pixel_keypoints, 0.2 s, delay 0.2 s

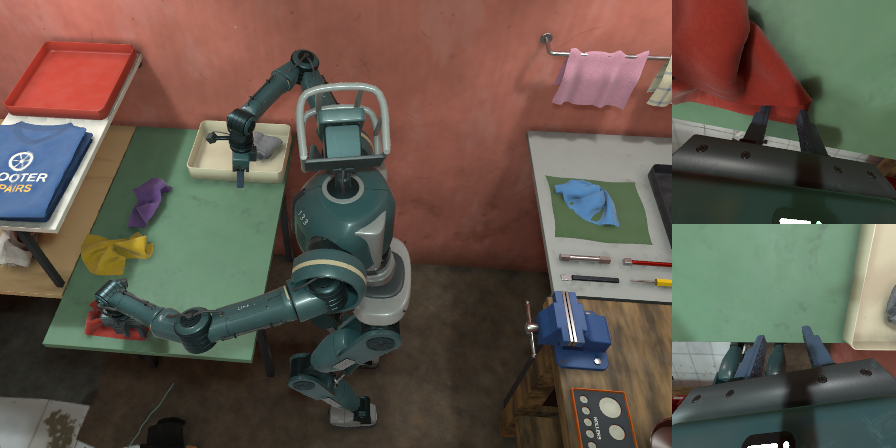R -287 -141 1715, -14 65 74, -11 -76 65, 50. L -568 308 1619, 1 61 79, 100 5 -6, 38. Base. Camera 2274, -1 -61 -79

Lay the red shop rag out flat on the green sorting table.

R405383500404441500404416500 L287630502309662502292661501 B500500500
